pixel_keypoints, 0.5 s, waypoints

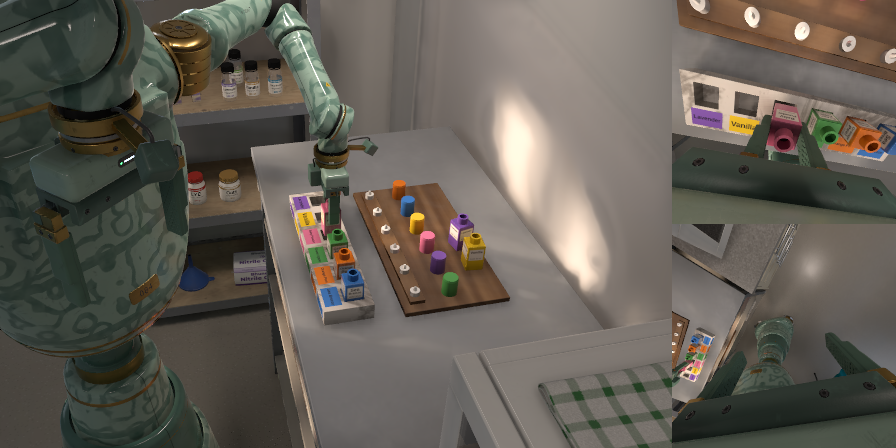R -188 27 608, 0 81 59, -54 49 -68, 110. L -9 -24 1377, 0 81 58, 21 57 -79, 35. Base. Camera 879, 0 -81 -59

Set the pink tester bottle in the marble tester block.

L495423511496506513492487509 B500500500
